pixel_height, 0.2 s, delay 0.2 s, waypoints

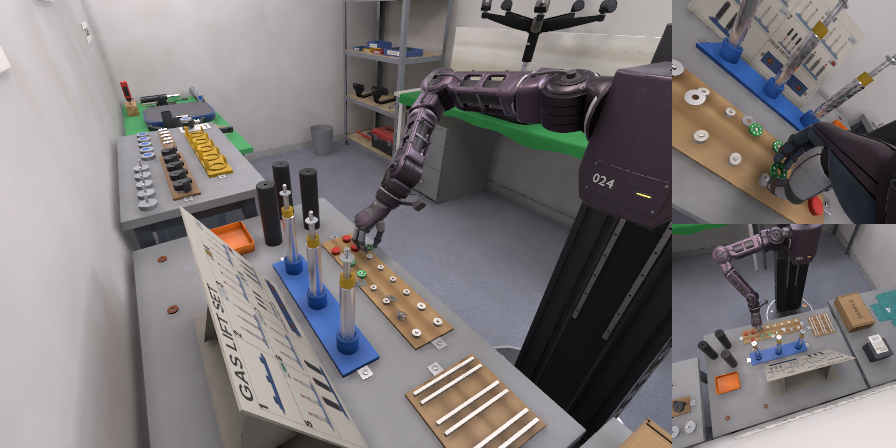R 72 519 698, 0 100 0, -92 0 -40, 17, tips 13 24 104, 20 53 105, 5 54 105, -9 33 52, -18 33 47. Base. Camera 561, -1 54 84, 100 2 0

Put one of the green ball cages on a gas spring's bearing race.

R357215133500499500485t500507498i500497499m500496499r500501499l500501498 B500500500
